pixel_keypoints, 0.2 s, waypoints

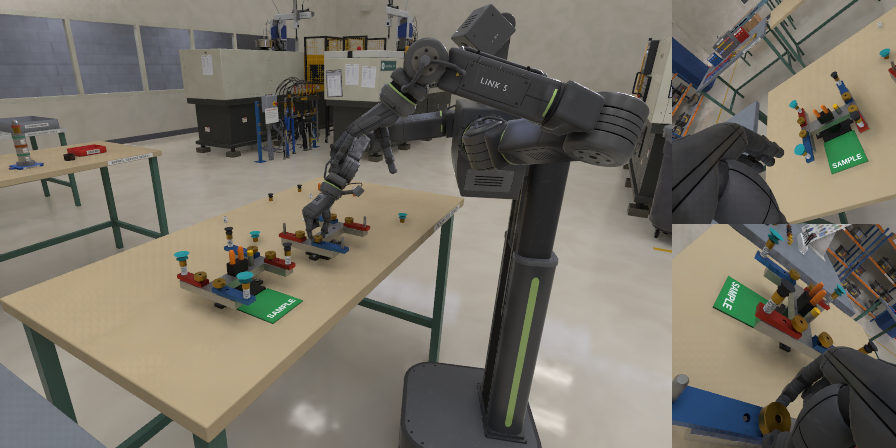R -50 34 1132, 0 93 36, -83 20 -52, 11, tips 10 23 104, 14 55 105, 6 38 53, -9 36 47, -18 35 42. L 53 -103 748, 0 93 36, 98 7 -19, 81, tips 13 10 103, 18 -89 104, 3 -89 105, -11 -90 102, -24 -88 86. Base. Camera 521, 0 -93 -36

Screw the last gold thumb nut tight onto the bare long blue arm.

R480454500484516497477518503t513540477i506463478m500500501r500500500l501499501 L529311501 B500500500
